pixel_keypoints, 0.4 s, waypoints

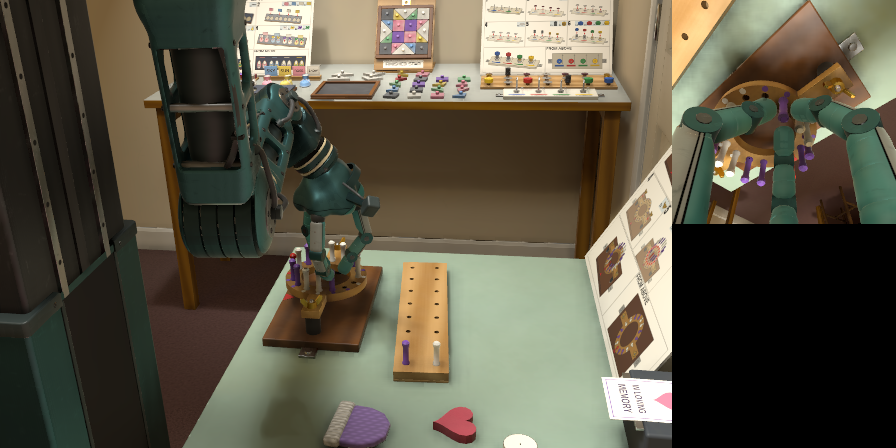R -6 60 1113, 4 91 40, -99 10 -12, 16, tips 0 -16 152, 13 8 152, -15 9 152. Base. Camera 595, -5 -92 -40

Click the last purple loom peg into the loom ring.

R516452453534573451505573459t500499500i503501501m499500501 B500500500
